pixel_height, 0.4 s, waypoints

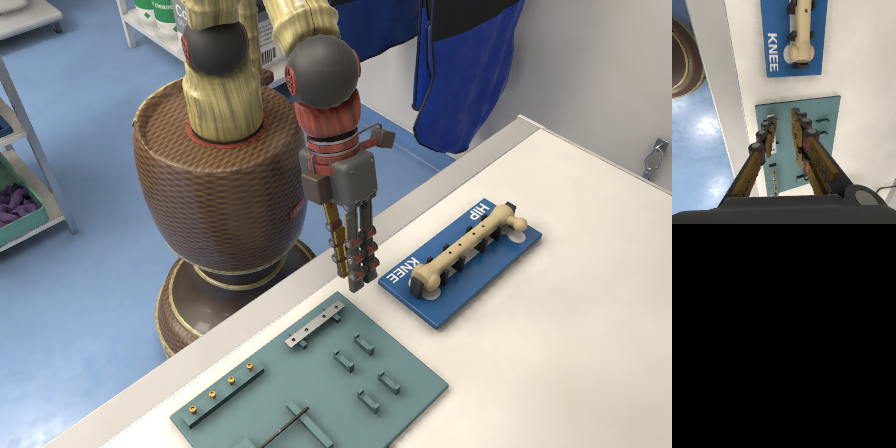R 25 630 530, 14 96 -24, 67 -27 -69, 24. Base. Camera 730, 0 72 70, 100 0 0

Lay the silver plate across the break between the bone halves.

R313301073527500517500 B500500500
